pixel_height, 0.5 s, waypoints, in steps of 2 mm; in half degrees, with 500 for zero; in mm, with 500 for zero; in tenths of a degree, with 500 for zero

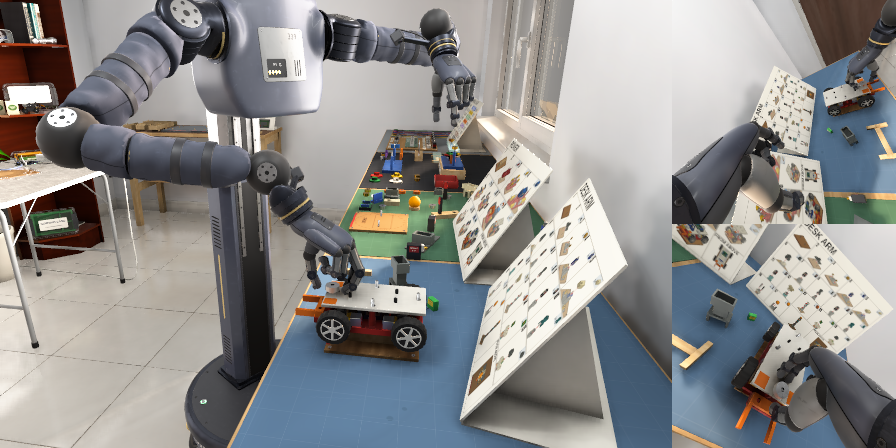R -8 362 720, -2 100 0, 98 2 -19, 36, tips 14 21 124, 24 73 125, 7 73 125, -10 39 65, -21 39 59. L 240 113 1024, 1 100 0, -25 0 97, 46, tips 15 -5 124, 15 -88 125, 6 -44 74, -10 -40 66, -22 -39 60. Base. Camera 1216, 0 33 94, 100 0 0

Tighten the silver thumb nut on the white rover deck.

R331283427501416499499t500500500i500500500m500500500r500501501l500500500 L445118551t500501500m500500499r500500500l500499499 B500500499
